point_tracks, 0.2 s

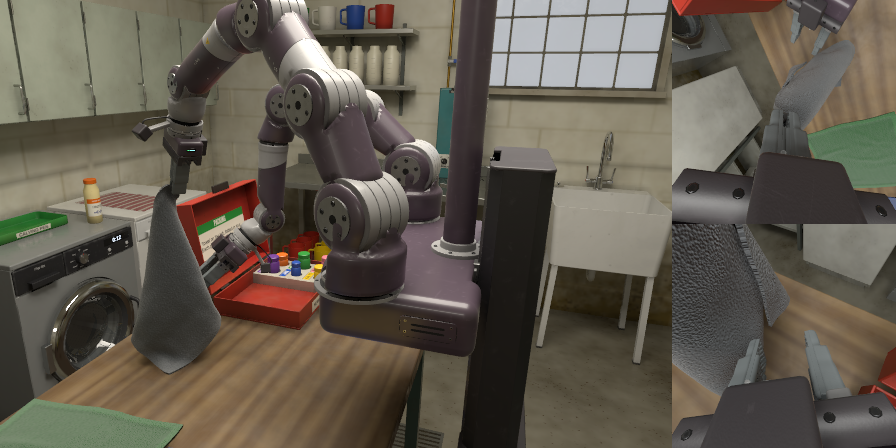R -323 136 1164, -73 68 -7, -35 -29 89, 42. L -334 -79 1032, -25 84 49, 54 54 -65, 4. Base. Camera 623, 1 -96 -29
0: (236.6, 245.4, 1.172)
1: (200.7, 285.2, 1.136)
2: (198.0, 274.9, 1.192)
10: (182.6, 133.1, 0.974)
11: (179.0, 188.5, 1.024)
12: (175.2, 183.0, 1.040)
base: (0.000, 0.000, 0.000)

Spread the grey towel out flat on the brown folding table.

0: (233.1, 246.9, 1.170)
1: (197.1, 286.8, 1.135)
2: (194.5, 276.5, 1.190)
10: (182.6, 133.1, 0.974)
11: (178.6, 188.0, 1.026)
12: (175.5, 183.4, 1.039)
